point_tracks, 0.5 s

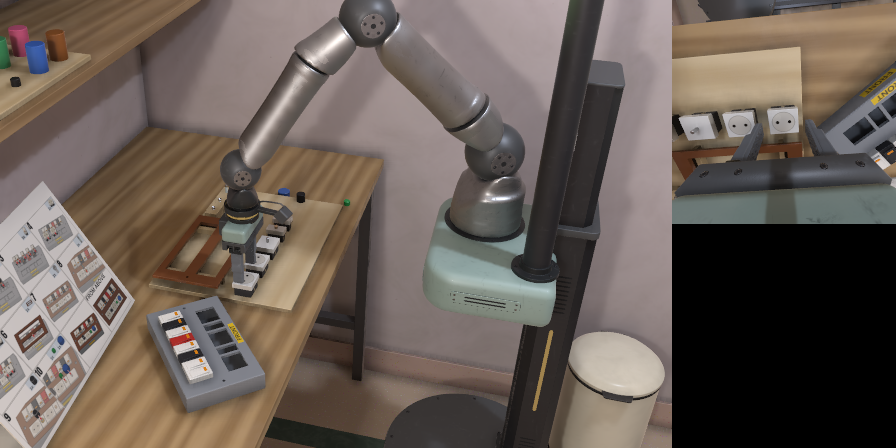R -184 87 1597, -3 85 53, -25 51 -82, 60. Base. Camera 996, 2 -85 -53
0: (241.7, 215.6, 1.533)
1: (250.3, 255.5, 1.630)
2: (236.9, 277.4, 1.564)
base: (0.000, 0.000, 0.000)

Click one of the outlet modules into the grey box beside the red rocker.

0: (242.4, 226.4, 1.547)
1: (250.9, 265.3, 1.643)
2: (237.5, 287.4, 1.578)
